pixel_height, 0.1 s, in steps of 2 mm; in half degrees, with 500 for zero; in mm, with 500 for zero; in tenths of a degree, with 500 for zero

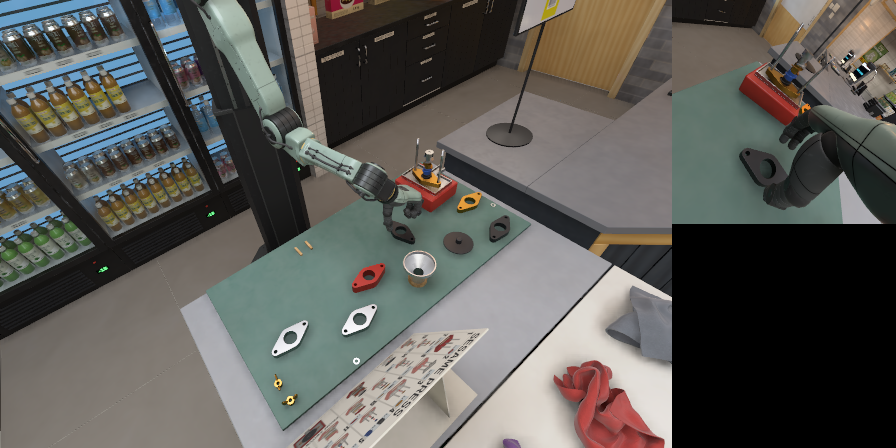R 130 764 733, 4 100 -5, 80 0 60, 74, tips 20 10 149, 31 103 150, 8 103 150, -13 48 80. Base. Camera 1685, -7 72 69, 100 10 0

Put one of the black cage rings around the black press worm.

R400219459500500500501t500500500i500500500m500500500r500499500 B500500500
